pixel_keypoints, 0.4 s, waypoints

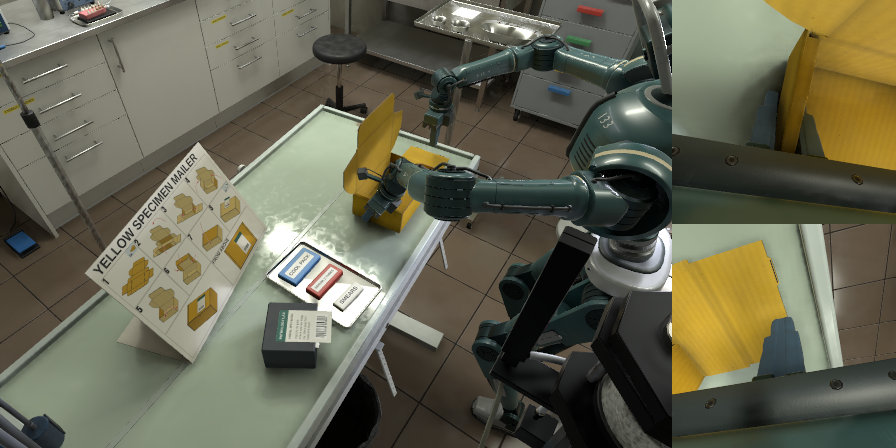R 316 -268 1457, 1 71 70, 59 -57 57, 0. L 91 -27 1267, -37 47 80, 52 -61 60, 14. Base. Camera 909, 0 -70 -72

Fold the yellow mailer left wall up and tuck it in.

R600329514593381512596373517 L551457509534485508528496508
